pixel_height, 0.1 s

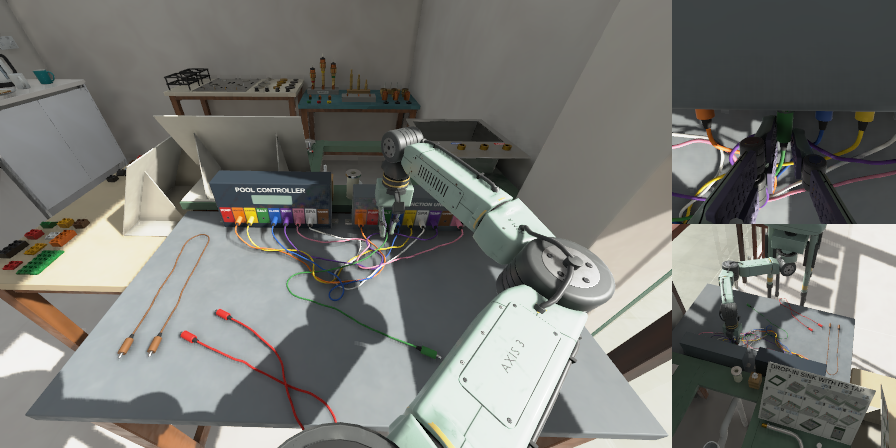R 144 465 553, 0 100 4, 100 0 -2, 13. Base. Camera 516, 0 63 78, 100 0 0

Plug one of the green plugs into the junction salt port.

R386226050500500500487 B500500500
